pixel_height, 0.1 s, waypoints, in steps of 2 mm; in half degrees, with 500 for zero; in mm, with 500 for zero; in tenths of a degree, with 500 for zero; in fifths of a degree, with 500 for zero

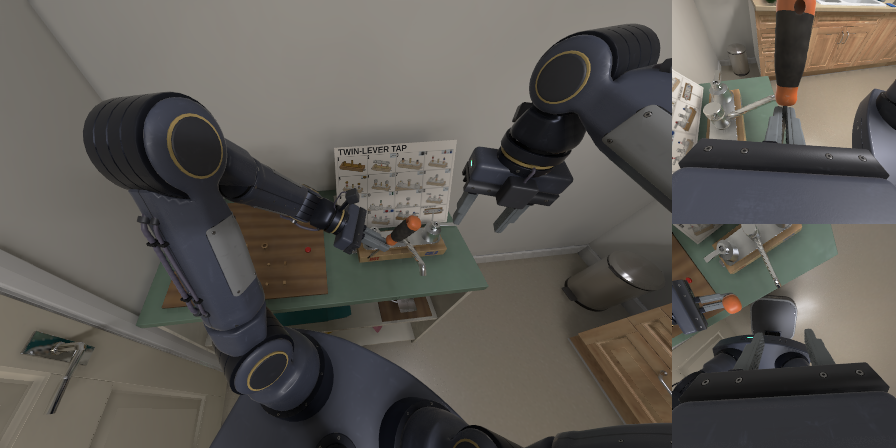R 242 313 255, 0 100 0, 96 0 -27, 56. L 118 495 326, 87 46 -19, -21 -1 -98, 5. Base. Head 25 52. Camera 1583, 0 78 62, 100 0 0

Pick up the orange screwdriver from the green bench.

R433205630500498500500 L391243549492499461495 B500500500 E499500
